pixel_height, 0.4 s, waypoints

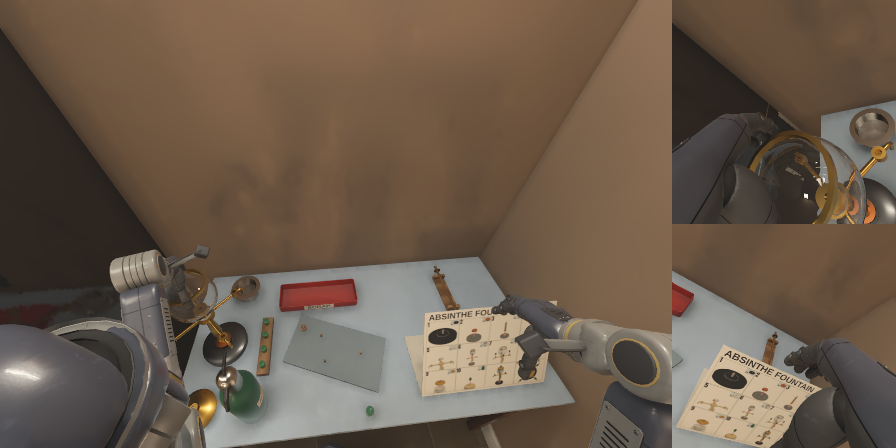R 334 483 199, 0 100 0, 11 0 99, 96, tips 15 -12 123, 21 106 124, 4 106 125, -13 107 122, -28 104 102. L -407 578 375, 1 100 0, 56 -1 -83, 96, tips 16 21 117, 21 -115 118, 4 -115 120, -12 -116 117, -28 -112 97. Base. Head 18 43. Camera 959, 0 68 73, 100 0 0

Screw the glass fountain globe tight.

R510338476500500500500i500500500r500500500 L184285381500421501500t500500500i500500500m500500500r500501500l500499500 B500500500
